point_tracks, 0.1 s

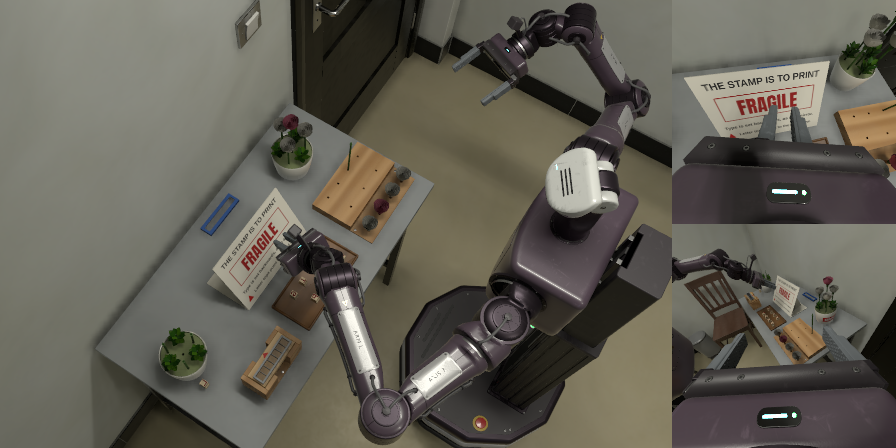R 318 -330 1726, -80 59 12, -48 -75 46, 110. L -125 40 1742, -53 -25 81, 74 -60 30, 18. Base. Camera 2565, 3 -41 -91
0: (513.0, 50.8, 1.711)
1: (486.4, 100.8, 1.696)
2: (455.3, 64.3, 1.756)
10: (307.5, 254.5, 1.645)
11: (288.3, 235.0, 1.748)
12: (275.9, 244.8, 1.736)
base: (0.000, 0.000, 0.000)

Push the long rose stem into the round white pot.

0: (513.0, 50.7, 1.711)
1: (486.5, 100.6, 1.696)
2: (455.3, 64.2, 1.756)
10: (322.7, 237.5, 1.663)
11: (302.4, 219.3, 1.766)
12: (290.3, 229.1, 1.754)
